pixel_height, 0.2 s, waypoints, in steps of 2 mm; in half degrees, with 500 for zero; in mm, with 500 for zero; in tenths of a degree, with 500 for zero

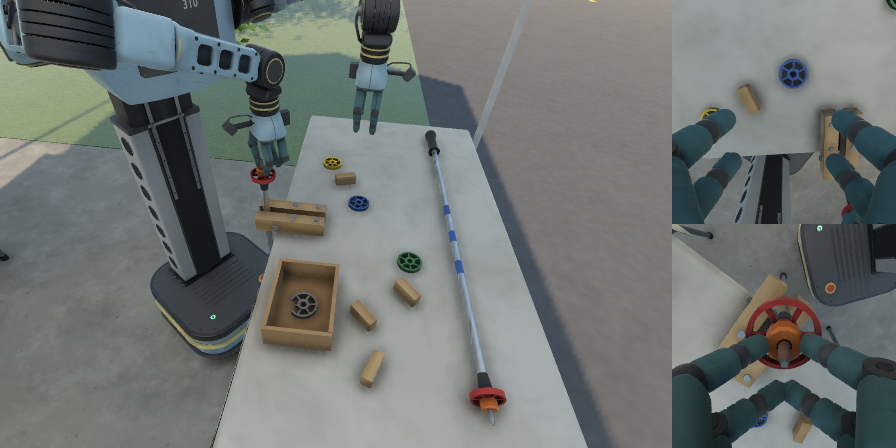R -126 472 684, 0 100 0, -54 0 84, 19, tips 18 -17 130, 19 18 130, -19 5 126, -19 -5 125. L 94 390 773, 0 100 0, -16 0 -99, 67, tips 19 41 131, 19 -42 131, -19 -41 131, -19 41 131. Base. Camera 1399, 4 69 72, 100 -6 0

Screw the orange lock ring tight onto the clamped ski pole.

R269164464500511500485t500526487i499462475m500477485r500523485 L365118505500500500501t500500500i500500500m500500500r500501500 B500500500
